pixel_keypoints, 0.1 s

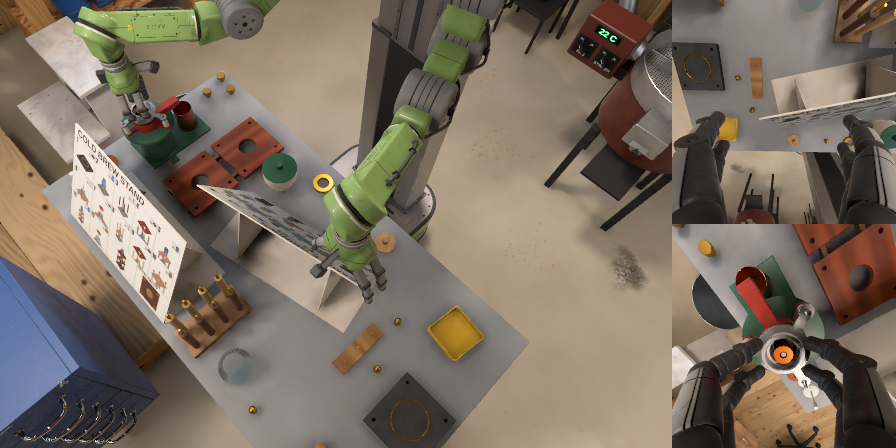R -510 -306 1247, -2 43 90, 25 88 -41, 45, tips 18 -31 147, 18 30 147, -18 31 147, -18 -31 147. L 23 80 931, -2 43 90, -70 -66 29, 126, tips 18 74 147, 18 -74 147, -18 -74 147, -18 74 147. Base. Camera 1188, 3 -43 -90

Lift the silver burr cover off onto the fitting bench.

R288278507304315505306338509t500503499i500496499m500496499r500504499 L514523500 B500500500
